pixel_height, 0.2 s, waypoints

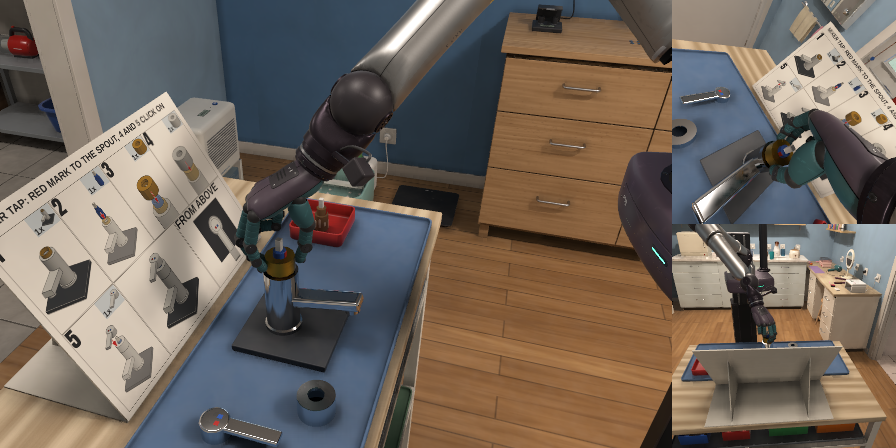R -77 475 624, -1 100 0, -98 -1 -22, 37, tips 14 18 125, 24 70 126, 6 69 126, -10 40 66, -21 39 59. Base. Camera 614, 0 56 83, 100 0 0

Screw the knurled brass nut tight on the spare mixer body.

R278256138500518499483t502515497i499496498m500496497r500500498l500500498 B500500500
